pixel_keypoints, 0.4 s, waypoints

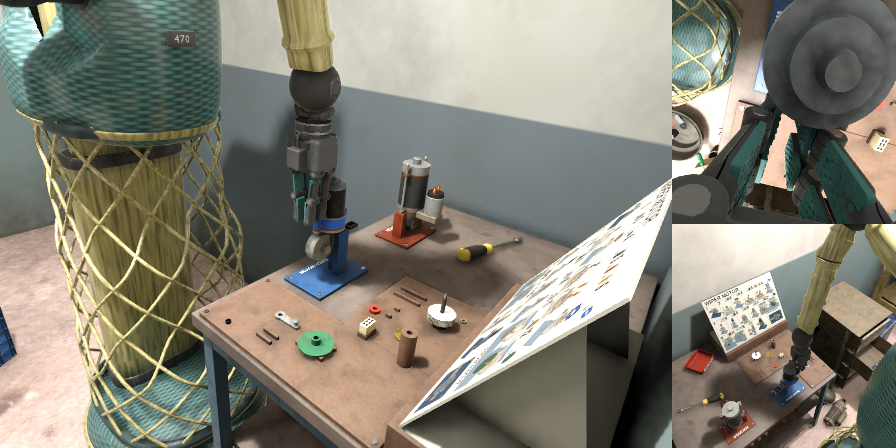R -50 -24 802, -6 90 43, 75 32 -57, 15. Base. Camera 490, 6 -90 -43

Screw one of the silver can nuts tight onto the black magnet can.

R476389490468478489479485493 B500500500
